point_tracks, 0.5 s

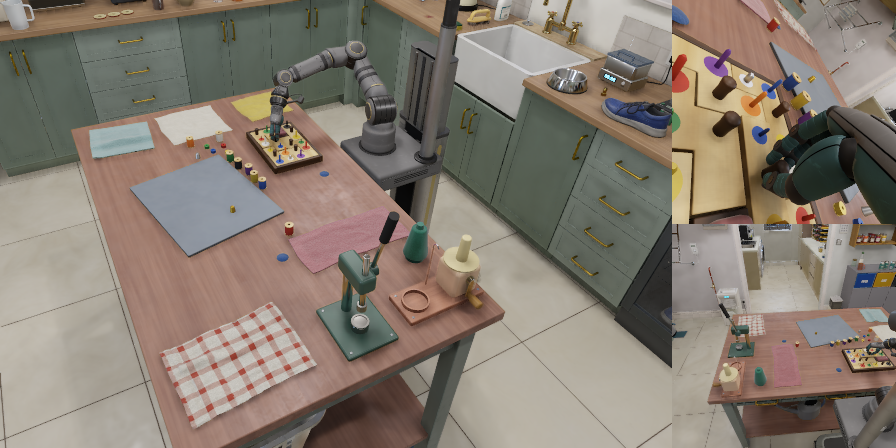R -225 -329 1958, -9 83 55, -21 52 -83, 7, tips 12 30 104, 20 48 105, 4 50 106. Base. Camera 1084, 4 -76 -65
0: (276.2, 105.7, 1.893)
1: (276.6, 134.7, 1.970)
2: (274.4, 137.4, 1.947)
3: (0.012, 0.030, 0.104)
4: (0.020, 0.048, 0.105)
5: (0.004, 0.050, 0.106)
base: (0.000, 0.000, 0.000)

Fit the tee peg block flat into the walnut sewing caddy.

0: (276.1, 106.2, 1.895)
1: (276.4, 135.2, 1.971)
2: (274.3, 137.9, 1.949)
3: (0.012, 0.029, 0.104)
